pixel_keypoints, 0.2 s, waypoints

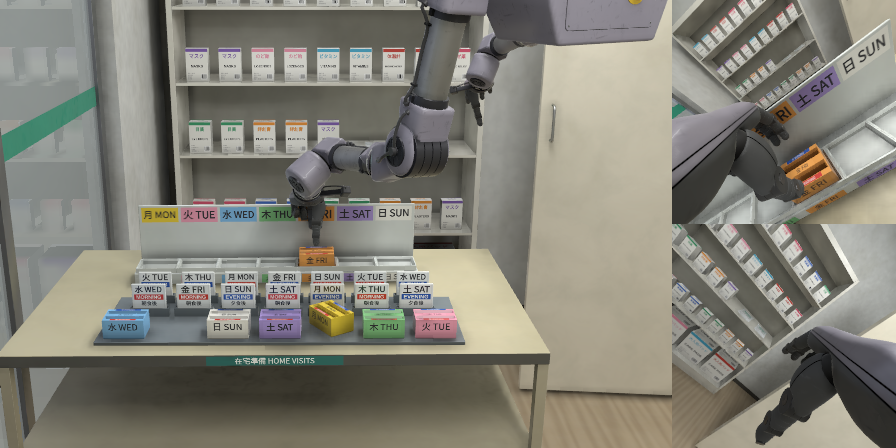R 402 -327 2375, 20 72 66, -7 -66 75, 96, tips 15 -12 123, 26 105 124, 5 106 125, -16 106 122, -40 102 103. L -46 17 1901, 1 88 48, 4 48 -88, 60, tips 15 -9 125, 24 -84 126, 5 -84 126, -11 -41 63, -27 -38 57. Base. Camera 700, 0 -95 -30

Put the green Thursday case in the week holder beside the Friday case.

R634277500 L478440499479523498479496501i500499500m500499500r500501503l500501502 B500500500
